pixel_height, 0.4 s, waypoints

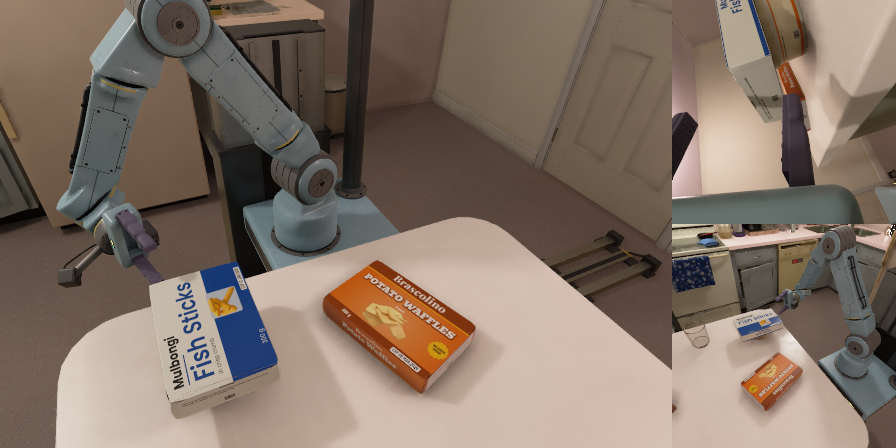R -256 466 451, 71 21 -67, -14 98 15, 72. Camera 519, 2 62 78, 100 -3 0

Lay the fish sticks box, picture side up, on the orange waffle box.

R160285042502500501500
